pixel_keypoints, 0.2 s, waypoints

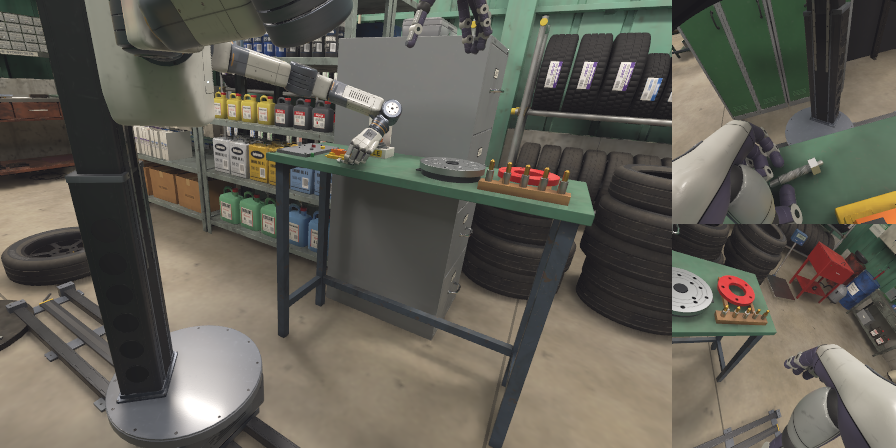R 187 -318 598, -5 93 38, 97 -4 23, 96, tips 15 -12 123, 21 106 124, 4 106 125, -13 107 122, -28 104 102. L 44 -207 1170, -43 75 50, 44 -31 84, 11, tips 17 -28 106, 18 -65 107, 7 -43 74, -10 -41 66, -21 -39 60. Base. Camera 1129, 5 -93 -38

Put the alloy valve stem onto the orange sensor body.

R617122501 L528366502513410506509413498t500500500i500500500m500500500r500500499l501500500 B500500500
